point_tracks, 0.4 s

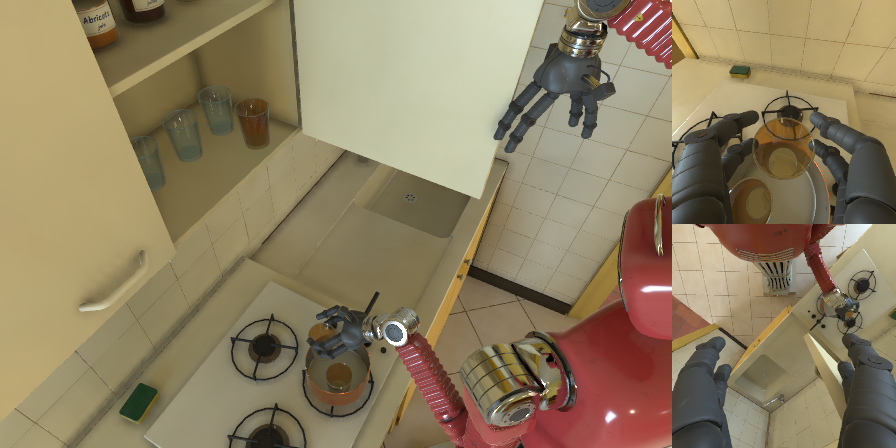R 359 -158 767, 0 68 73, -96 19 -18, 126, tips 18 -74 147, 18 74 147, -18 74 147, -18 -74 147. L -42 282 1155, -81 19 56, 29 -70 66, 56, tips 18 36 146, 18 -36 146, -18 -38 147, -18 39 147. Camera 2232, 0 -68 -73
0: (569.5, 66.0, 0.680)
1: (579.5, 124.9, 0.780)
2: (505.0, 138.2, 0.754)
3: (0.018, -0.074, 0.147)
4: (0.018, 0.074, 0.147)
5: (-0.018, 0.074, 0.147)
6: (-0.018, -0.074, 0.147)
10: (357.5, 328.6, 1.088)
11: (323.4, 319.2, 1.180)
12: (314.4, 344.2, 1.130)
13: (0.018, 0.036, 0.146)
14: (0.018, -0.036, 0.146)
15: (-0.018, -0.038, 0.147)
16: (-0.018, 0.039, 0.147)

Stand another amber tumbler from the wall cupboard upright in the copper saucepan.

0: (569.5, 66.2, 0.679)
1: (579.4, 125.0, 0.780)
2: (504.9, 138.4, 0.754)
10: (354.5, 346.2, 1.125)
11: (325.4, 331.8, 1.225)
12: (313.1, 355.2, 1.178)
15: (-0.018, -0.006, 0.139)
16: (-0.018, 0.006, 0.138)
